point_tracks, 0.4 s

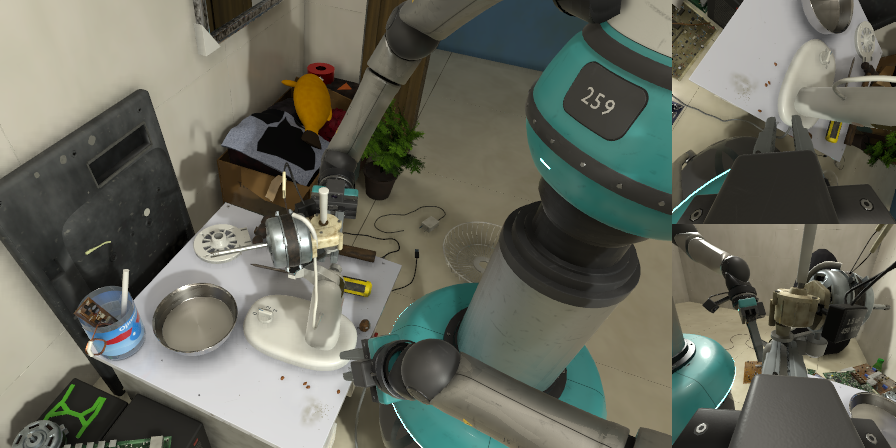R -12 48 726, -8 73 -67, -100 -10 2, 8. L 21 219 703, -38 25 89, -18 -96 20, 20. Camera 752, 6 -71 -70
0: (333.5, 200.3, 0.807)
1: (335.9, 253.7, 0.726)
2: (318.6, 252.1, 0.726)
10: (385.4, 367.0, 0.596)
11: (346.0, 351.4, 0.707)
12: (350.7, 377.7, 0.699)

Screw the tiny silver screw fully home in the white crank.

0: (331.4, 200.5, 0.808)
1: (340.2, 254.3, 0.727)
2: (313.6, 252.3, 0.727)
10: (385.3, 367.0, 0.596)
11: (346.0, 351.4, 0.707)
12: (350.6, 377.7, 0.699)
